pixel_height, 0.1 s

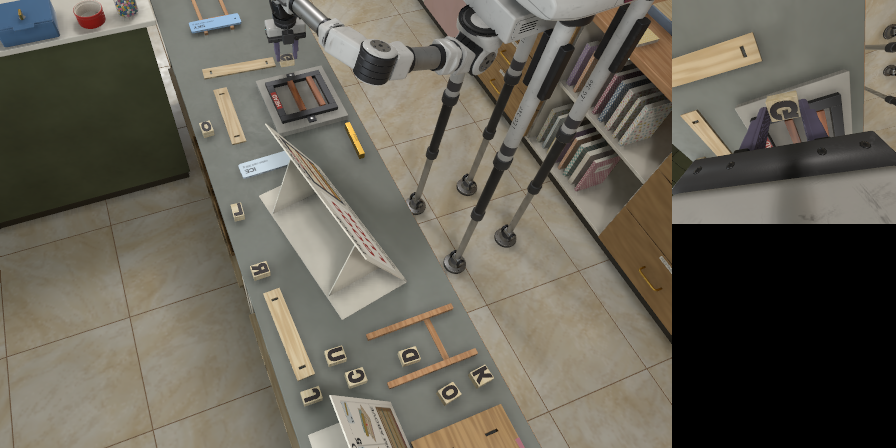R -105 1119 1309, 0 100 1, 96 0 27, 41. Base. Camera 1212, 3 84 53, 100 -4 0

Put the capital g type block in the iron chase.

R282068085500492500494
